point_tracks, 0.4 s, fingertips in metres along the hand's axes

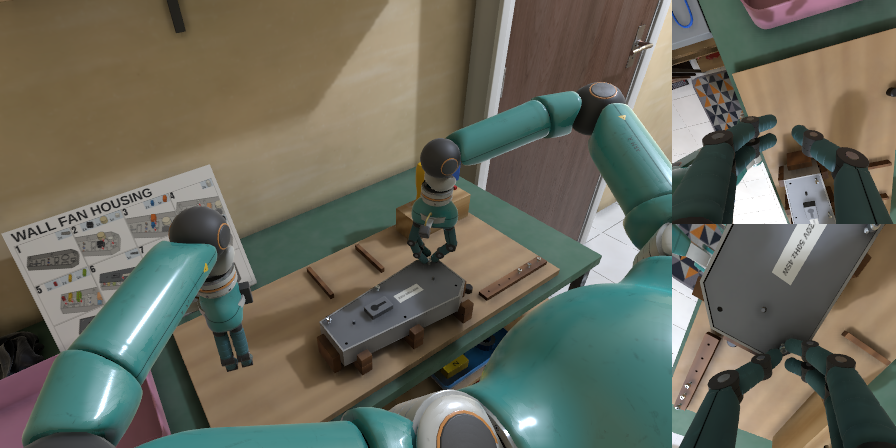R 202 66 929, 5 79 61, -92 -19 33, 2, tips 0 -10 146, 12 9 148, -12 8 146. L -154 199 688, 7 79 60, -25 -57 78, 16, tips 0 17 146, 12 -16 147, -12 -15 146. Base. Camera 736, -7 -79 -60
0: (434.0, 208.4, 0.855)
1: (434.3, 254.9, 0.925)
2: (424.2, 252.7, 0.932)
3 thumb: (0.000, -0.010, 0.146)
4 index: (0.012, 0.009, 0.148)
5 middle: (-0.012, 0.008, 0.146)
10: (220.1, 296.2, 0.615)
11: (236.9, 339.7, 0.702)
12: (238.7, 357.7, 0.674)
13 thumb: (0.000, 0.017, 0.146)
14 index: (0.012, -0.016, 0.147)
15 middle: (-0.012, -0.015, 0.146)
base: (0.000, 0.000, 0.000)

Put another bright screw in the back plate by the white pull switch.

0: (434.0, 208.8, 0.856)
1: (435.2, 255.5, 0.925)
2: (423.3, 252.9, 0.934)
3 thumb: (0.000, -0.013, 0.146)
4 index: (0.012, 0.012, 0.148)
5 middle: (-0.012, 0.010, 0.146)
10: (220.1, 296.2, 0.615)
11: (236.9, 339.5, 0.702)
12: (238.7, 357.9, 0.673)
15 middle: (-0.012, -0.016, 0.146)
